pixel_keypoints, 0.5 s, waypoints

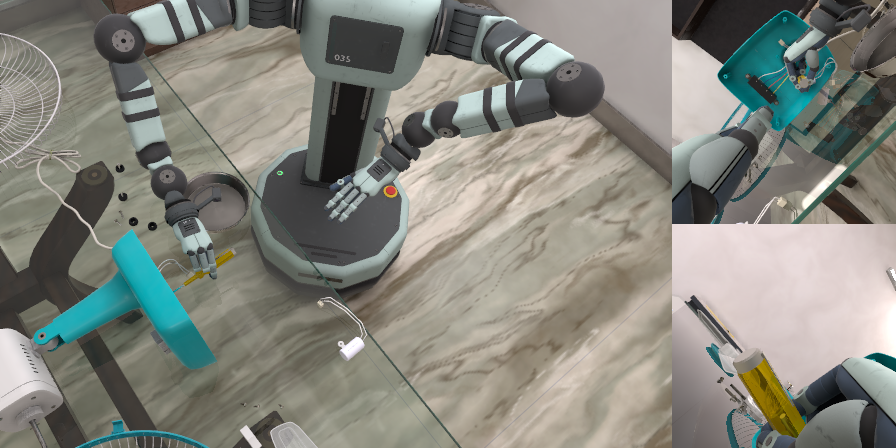R -242 98 1164, 23 91 36, 40 25 -88, 0, tips 13 36 103, 15 42 104, 5 39 52, -9 36 47. L 37 -42 1232, -31 64 70, 66 -38 65, 25, tips 47 -87 62, 23 -122 80, 4 -126 89, -15 -121 82. Camera 1133, 11 -50 -86

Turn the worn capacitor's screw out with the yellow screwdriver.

R356492497374572500376577500t504528484i505474483m500499500r500500500 L537406500523463498511473502t500500501i500500500m500498497r500500500
